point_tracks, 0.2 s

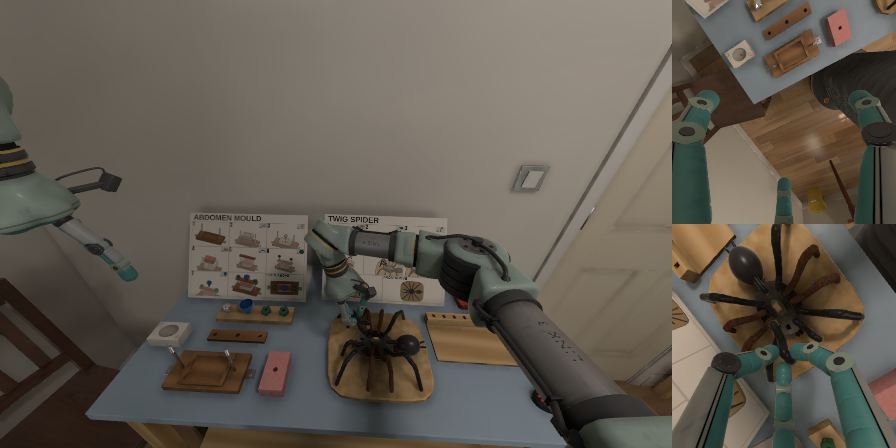R 47 237 591, 29 86 41, -92 37 -13, 13, tips 0 -14 147, 14 8 147, -12 6 146. L -394 73 336, 0 87 50, 100 1 -1, 142, tips 0 82 147, 71 -41 147, -71 -41 147. Base. Camera 627, 0 -87 -50
0: (339.7, 278.3, 0.542)
1: (358.4, 310.3, 0.593)
2: (347.0, 315.7, 0.589)
3: (0.000, -0.014, 0.147)
4: (0.014, 0.008, 0.147)
5: (-0.012, 0.006, 0.146)
10: (16.1, 197.6, 0.277)
11: (126.0, 271.9, 0.336)
12: (19.0, 271.0, 0.337)
13: (0.000, 0.082, 0.147)
14: (0.071, -0.041, 0.147)
15: (-0.071, -0.041, 0.147)
base: (0.000, 0.000, 0.000)

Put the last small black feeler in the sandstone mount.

0: (334.3, 286.8, 0.557)
1: (350.5, 319.1, 0.606)
2: (343.5, 322.0, 0.604)
3: (0.000, -0.012, 0.146)
4: (0.011, 0.005, 0.145)
5: (-0.011, 0.007, 0.146)
10: (16.6, 197.7, 0.277)
11: (126.3, 272.1, 0.336)
12: (19.2, 271.1, 0.337)
